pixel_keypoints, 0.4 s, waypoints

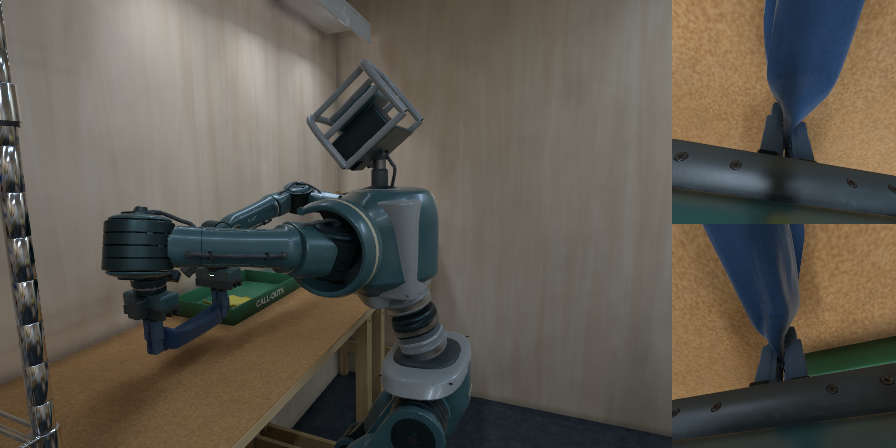R -296 228 1032, 2 99 15, -91 -4 41, 4. L -380 259 846, 2 99 14, 91 4 -41, 5. Base. Camera 434, -2 -99 -14

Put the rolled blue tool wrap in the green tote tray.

R383539514387607515383606512 L317571518325652519318650516 B500500500
